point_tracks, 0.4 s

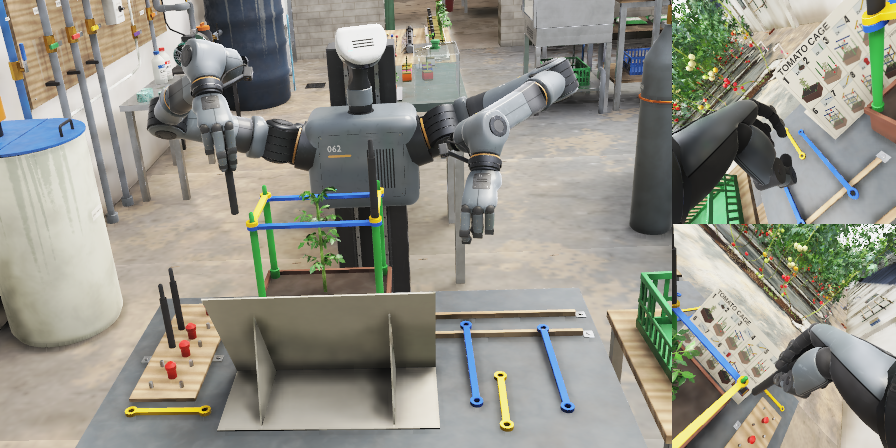R -213 -122 1459, 11 94 33, 19 31 -93, 5, tips 17 37 123, 25 59 125, 6 60 124, -14 42 56. L 276 30 1481, 8 91 40, 26 -41 88, 14, tips 17 -25 108, 26 -68 109, 6 -44 75, -13 -41 67. Base. Camera 910, -8 -91 -40
0: (217.2, 100.7, 1.419)
1: (226.9, 159.6, 1.470)
2: (227.5, 162.5, 1.447)
3: (0.017, 0.037, 0.123)
4: (0.025, 0.059, 0.125)
5: (0.006, 0.060, 0.124)
6: (-0.014, 0.042, 0.056)
10: (472.4, 181.8, 1.433)
11: (473.6, 234.3, 1.496)
12: (471.9, 241.5, 1.466)
13: (0.017, -0.025, 0.108)
14: (0.026, -0.068, 0.109)
15: (0.006, -0.044, 0.075)
16: (-0.013, -0.041, 0.067)
base: (0.000, 0.000, 0.000)

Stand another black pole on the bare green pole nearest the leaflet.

0: (229.9, 77.6, 1.396)
1: (239.4, 138.7, 1.444)
2: (240.1, 140.7, 1.425)
3: (0.021, 0.066, 0.109)
4: (0.024, 0.043, 0.118)
5: (0.006, 0.045, 0.117)
6: (-0.013, 0.042, 0.056)
10: (472.5, 181.9, 1.433)
11: (473.6, 234.3, 1.496)
12: (471.9, 241.6, 1.466)
13: (0.017, -0.024, 0.107)
16: (-0.013, -0.041, 0.066)
